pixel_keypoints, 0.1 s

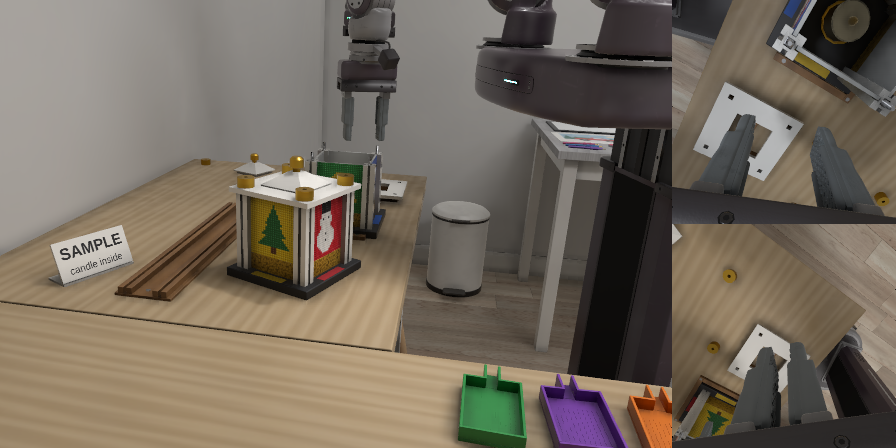R 63 -304 1217, -4 95 32, 83 -15 54, 13. L 49 -160 1053, -4 95 32, -99 2 -16, 48. Base. Camera 314, 3 -95 -32

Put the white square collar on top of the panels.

R533183500523276500536276500 L531269516510370529546374502 B500500500
